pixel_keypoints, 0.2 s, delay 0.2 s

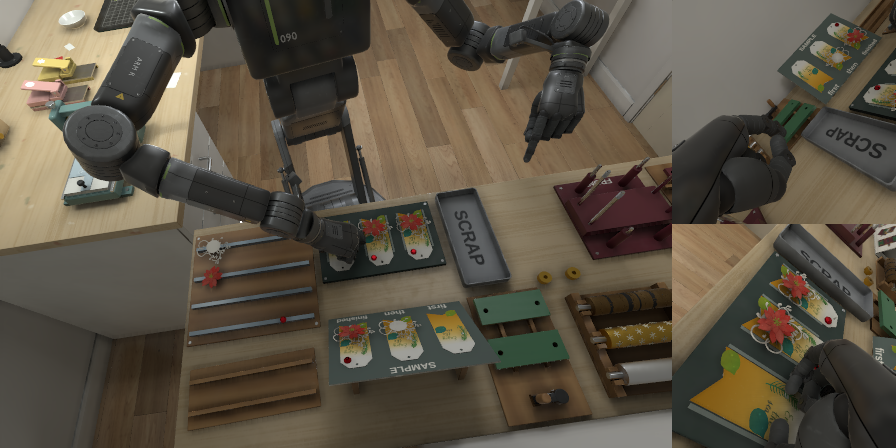R 11 61 821, 3 51 86, 100 -8 2, 14, tips 17 26 106, 17 68 108, 6 43 74, -9 40 66, -21 39 60. L 411 -169 734, 0 71 70, 32 -67 67, 0, tips 33 -78 94, 29 -110 122, 6 -40 64, -10 -38 59, -22 -38 55. Base. Camera 747, -9 -50 -86

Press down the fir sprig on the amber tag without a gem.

R502504503495542502507542503t500500500i500499500m500500499r500500500l500500500 L720293500t500500500i500500500m500500500r500500500l500500500 B500500500
